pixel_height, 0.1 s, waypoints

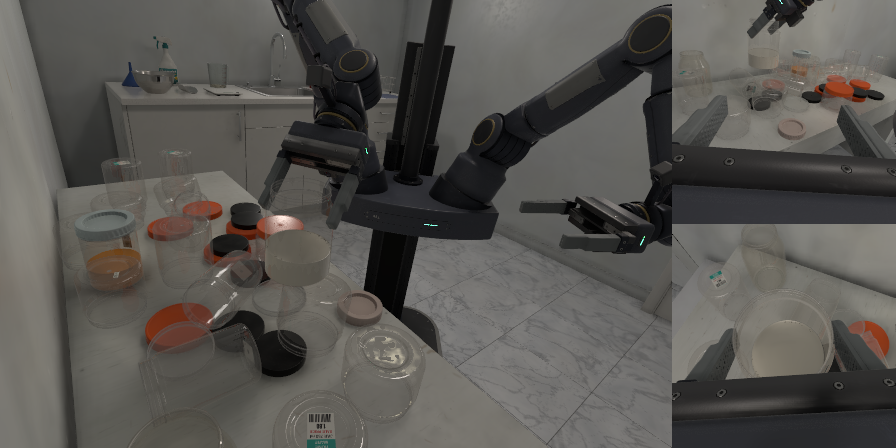R -31 193 426, -31 68 -67, -91 0 42, 91. L 352 213 496, -100 7 -2, -2 0 100, 110. Camera 449, 4 44 90, 100 -9 0

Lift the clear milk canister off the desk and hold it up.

R355208255500487500490 L546222235500500500500
